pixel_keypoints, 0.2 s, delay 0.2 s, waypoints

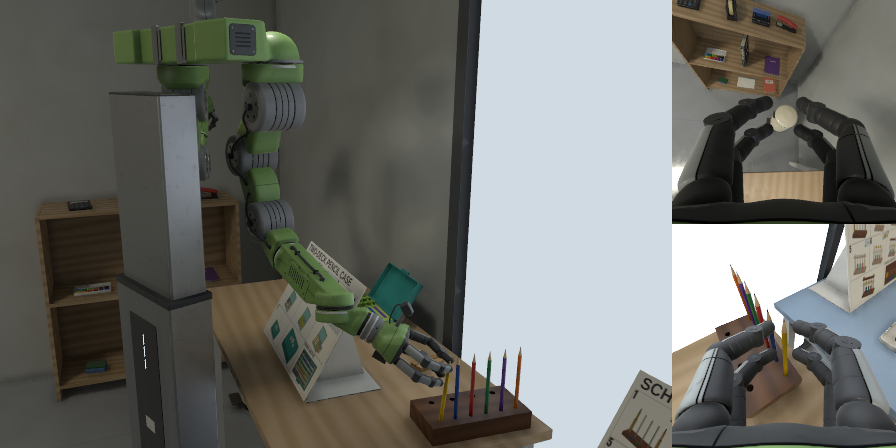R 214 294 1200, 86 49 -12, -26 23 -94, 19, tips 19 -17 147, 18 17 147, -18 17 146, -18 -17 146. L -482 -354 2132, -11 48 87, 90 -32 29, 25, tips 18 21 147, 18 -20 147, -18 -20 147, -18 20 147. Base. Camera 1489, 0 -97 -24

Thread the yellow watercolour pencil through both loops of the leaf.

R549714514601751516598768512t500500500i500500500m500500500r500500500 L363319500374348500359354499t500500500i500500500m500500500r500500500 B500500500
